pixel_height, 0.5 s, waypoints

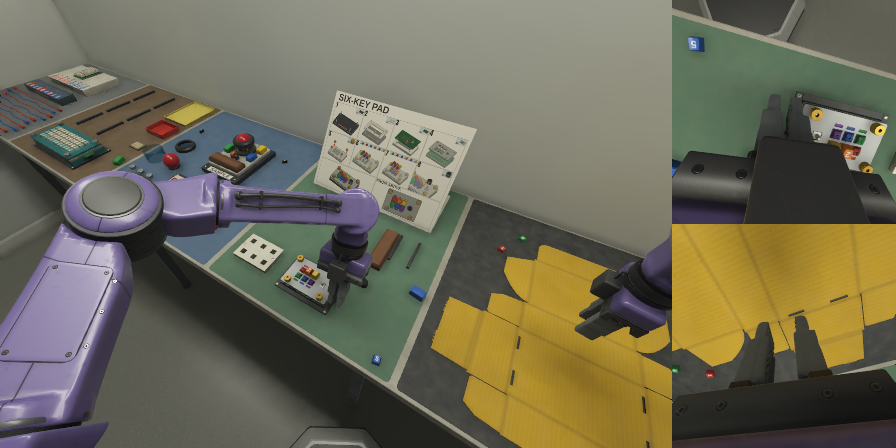R 446 484 195, 0 100 0, -66 0 -75, 24. L 2 553 280, -16 94 -31, -89 0 45, 9. Base. Camera 637, 0 75 66, 100 0 0

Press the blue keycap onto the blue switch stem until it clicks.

R589323153 L377356065510486495517 B500500500
